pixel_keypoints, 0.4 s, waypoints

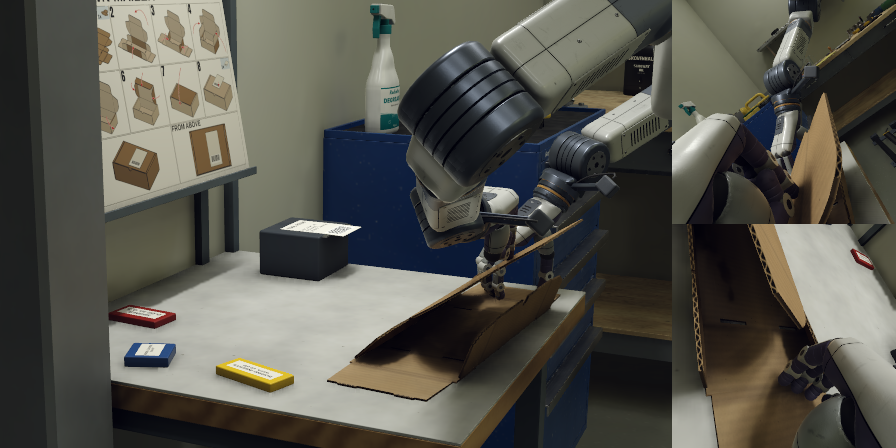R 283 98 1698, -2 98 22, -92 7 -39, 64, tips 15 7 124, 21 85 125, 4 87 125, -12 87 122, -26 84 111. L 224 38 1451, 24 66 71, -34 74 -57, 0, tips 21 -44 80, 17 -48 124, 6 -43 74, -10 -41 66, -22 -39 59. Base. Camera 477, 1 -98 -22

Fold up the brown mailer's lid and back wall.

R686494503701604501663610505t503517500i500499500m499499502r500500500l499504499 L602385496622485498628468496t500501500i500500500m500500500r500500500l500500500 B500500500
